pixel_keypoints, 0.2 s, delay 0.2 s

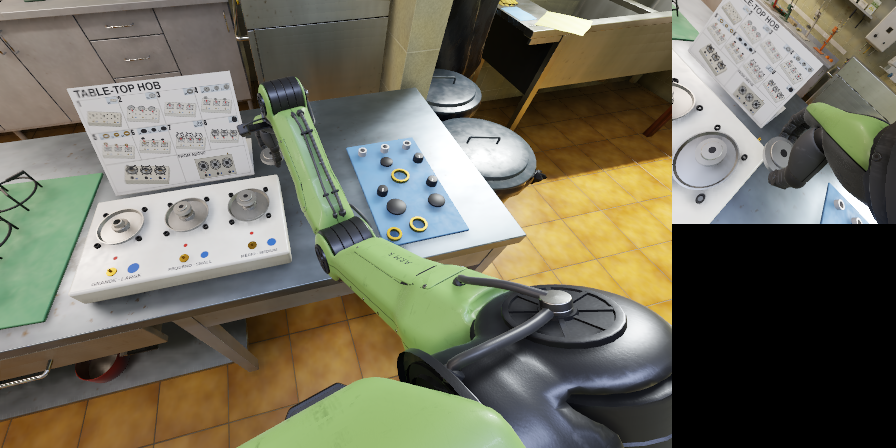R -159 -174 714, 0 58 81, -49 -71 51, 50, tips 15 14 125, 24 79 125, 7 78 125, -10 42 56. Base. Head -26 54. Camera 672, 0 -58 -81

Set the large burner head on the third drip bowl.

R426329502440404507432384496t503535491i498481497m500482495r500500501 B435495582 E500500
